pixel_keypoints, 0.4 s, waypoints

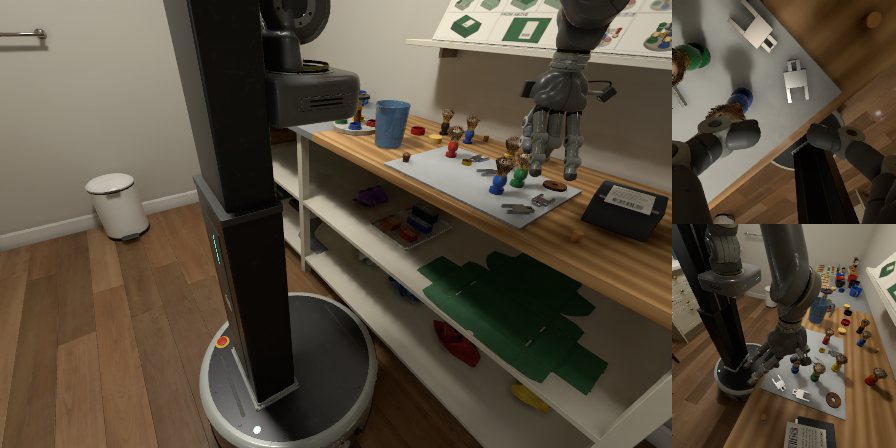R 439 -153 693, -4 83 55, -22 53 -82, 41, tips 0 -33 158, 30 125 157, 0 31 160, -30 125 157. Base. Camera 1226, 3 -84 -55

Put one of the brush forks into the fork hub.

R714370528690439520696455531t500500500i500500500m500500500r500500500 B500500500
